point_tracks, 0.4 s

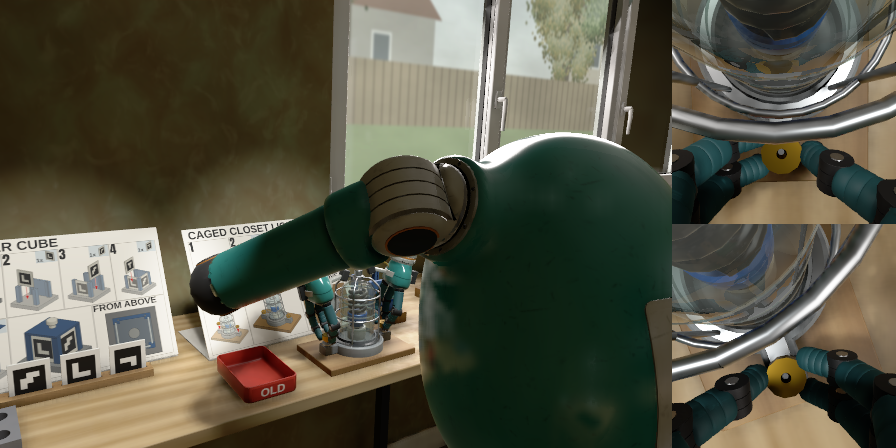R 115 229 1217, -27 96 10, -26 -18 95, 17, tips 0 -18 145, 12 16 146, -12 17 146. L -19 243 1131, 19 93 30, 48 18 -86, 18, tips 0 18 145, 12 -17 147, -12 -16 146. Base. Camera 512, 3 -98 -19
0: (397.6, 271.7, 1.205)
1: (386.2, 322.6, 1.199)
2: (380.7, 317.0, 1.235)
3: (0.000, -0.018, 0.145)
4: (0.012, 0.016, 0.146)
5: (-0.012, 0.017, 0.146)
10: (315.4, 284.3, 1.095)
11: (330.6, 336.4, 1.115)
12: (322.6, 330.2, 1.147)
13: (0.000, 0.018, 0.145)
14: (0.012, -0.017, 0.147)
15: (-0.012, -0.016, 0.146)
base: (0.000, 0.000, 0.000)

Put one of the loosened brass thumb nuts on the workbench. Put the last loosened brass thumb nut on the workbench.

0: (395.6, 269.8, 1.214)
1: (386.4, 320.4, 1.208)
2: (380.5, 317.4, 1.227)
3: (0.000, -0.009, 0.142)
4: (0.012, 0.012, 0.145)
5: (-0.012, 0.011, 0.144)
10: (318.2, 284.8, 1.086)
11: (330.5, 334.1, 1.123)
12: (323.1, 331.0, 1.138)
13: (0.000, 0.013, 0.143)
14: (0.012, -0.010, 0.145)
15: (-0.012, -0.012, 0.145)
